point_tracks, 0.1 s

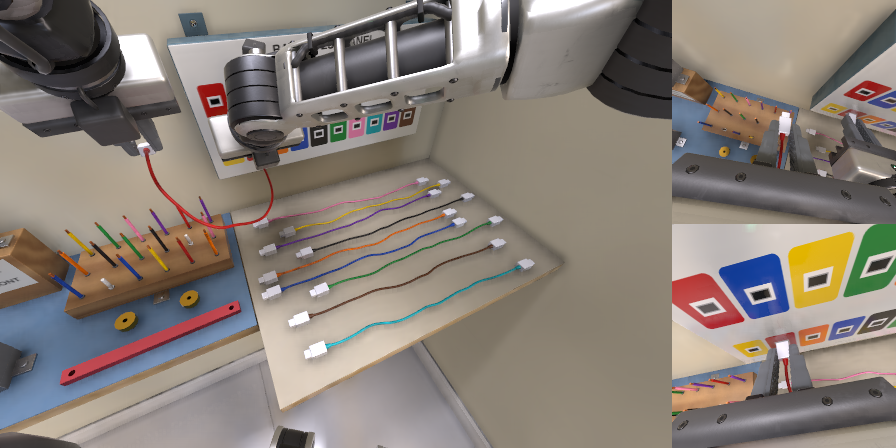R -136 -128 443, -32 -6 95, 91 -29 29, 15. L -233 -98 311, -29 20 94, 87 -34 35, 15. Base. Head 9 46. Camera 396, 0 -70 -71
0: (257.9, 127.3, 0.330)
1: (245.1, 150.1, 0.438)
2: (265.4, 145.8, 0.448)
10: (76.2, 63.2, 0.199)
11: (156.4, 137.5, 0.317)
12: (123.6, 144.2, 0.305)
base: (0.000, 0.000, 0.000)
head: (0.153, 0.796)

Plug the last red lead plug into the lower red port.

0: (258.1, 127.2, 0.329)
1: (249.3, 149.2, 0.439)
2: (261.0, 146.7, 0.445)
10: (76.0, 63.1, 0.198)
11: (149.6, 138.9, 0.314)
12: (130.6, 142.8, 0.307)
head: (0.151, 0.793)
